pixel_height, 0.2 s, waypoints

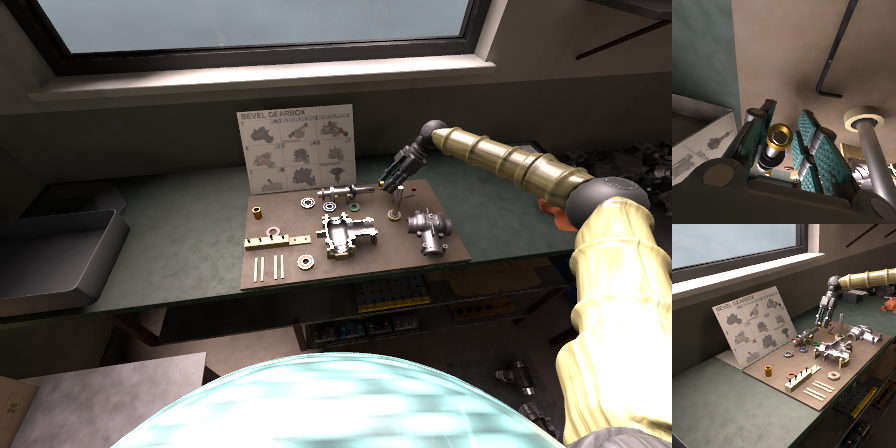R 192 665 777, -54 84 -8, 15 0 -99, 32. Base. Head -2 49. Camera 735, 0 75 66, 100 0 0

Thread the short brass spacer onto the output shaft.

R384185066502496488489 B500500500
